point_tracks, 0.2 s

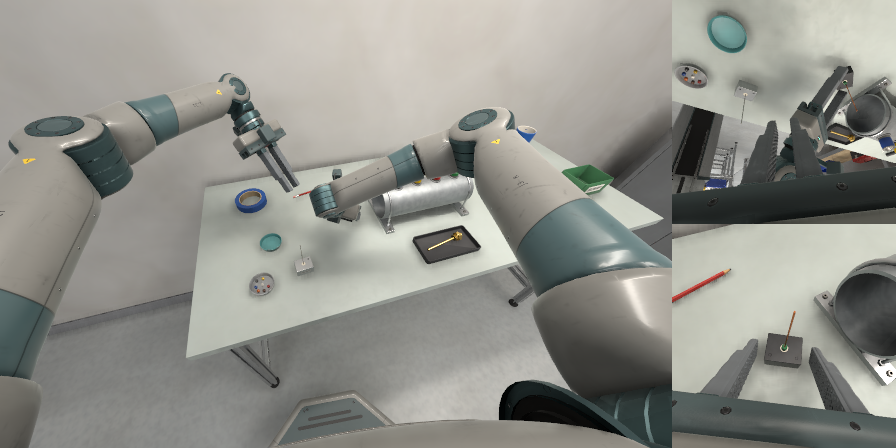R 37 -39 837, 24 7 97, 93 28 -25, 72. L -126 -109 669, 50 80 34, 54 -59 59, 18. Camera 1446, 0 -67 -74
0: (337.9, 207.4, 0.720)
1: (333.4, 208.4, 0.848)
2: (358.2, 215.4, 0.825)
10: (264.2, 145.2, 0.628)
11: (294.4, 180.8, 0.680)
12: (285.5, 187.6, 0.658)

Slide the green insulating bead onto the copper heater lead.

0: (334.5, 205.0, 0.680)
1: (330.3, 206.4, 0.808)
2: (356.3, 213.7, 0.785)
10: (264.2, 145.3, 0.628)
11: (294.4, 180.8, 0.680)
12: (285.5, 187.6, 0.658)
